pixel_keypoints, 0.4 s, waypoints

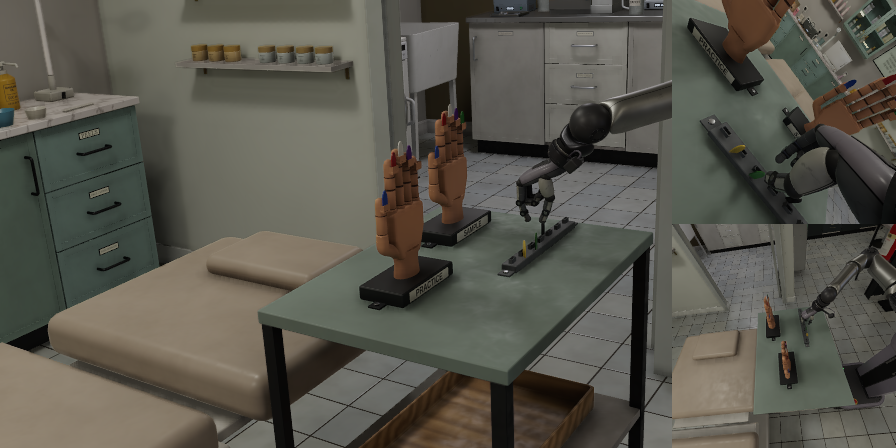R 365 -14 1631, 8 95 31, -84 -10 53, 6, tips 12 26 105, 13 53 106, 5 36 62, -8 34 55. Base. Camera 1468, -8 -95 -31

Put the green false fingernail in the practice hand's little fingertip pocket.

R698418507703513508693510506t501501500i501500500m500500500r500500500 B500500500
